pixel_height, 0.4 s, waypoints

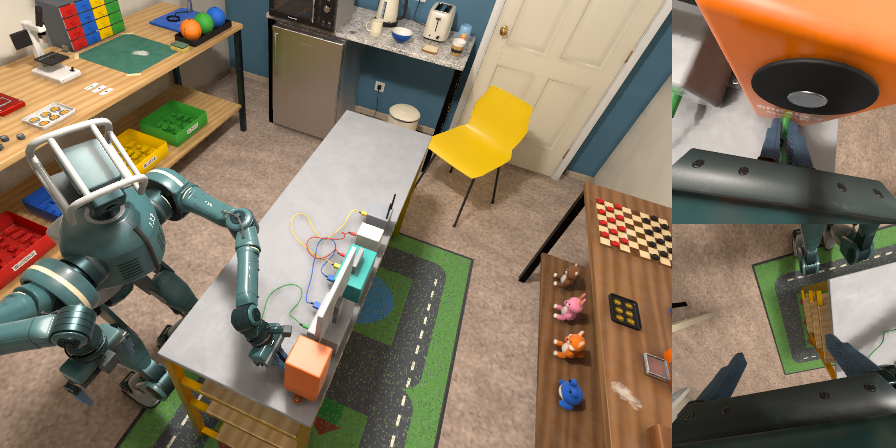R -395 898 360, 0 100 0, 38 0 93, 110. L -22 1111 496, 53 82 -22, -37 -1 -93, 11. Base. Camera 1160, 8 72 69, 99 -11 0

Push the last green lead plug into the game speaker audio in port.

R109374262500500500500 L284363050499500499489 B500500500
